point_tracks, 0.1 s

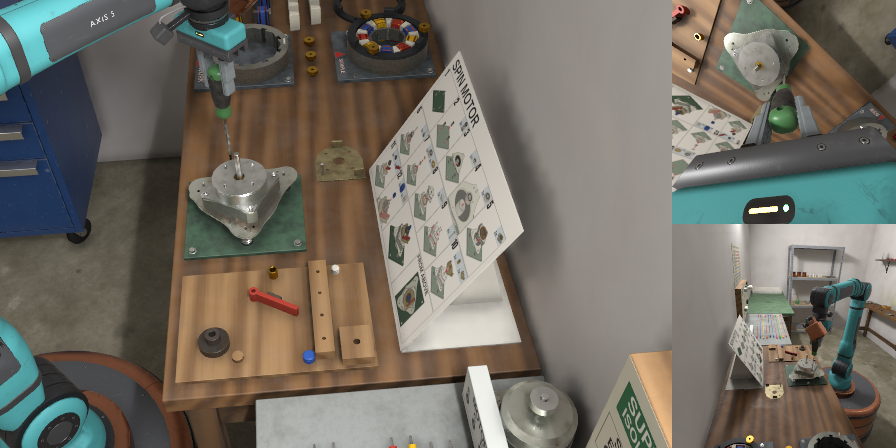R -195 -236 1266, 2 69 73, -81 -41 41, 31. Camera 1801, -1 -69 -73
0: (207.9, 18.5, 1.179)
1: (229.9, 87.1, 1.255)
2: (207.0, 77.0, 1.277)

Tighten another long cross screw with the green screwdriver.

0: (208.1, 18.3, 1.180)
1: (230.7, 81.6, 1.266)
2: (206.0, 81.6, 1.268)
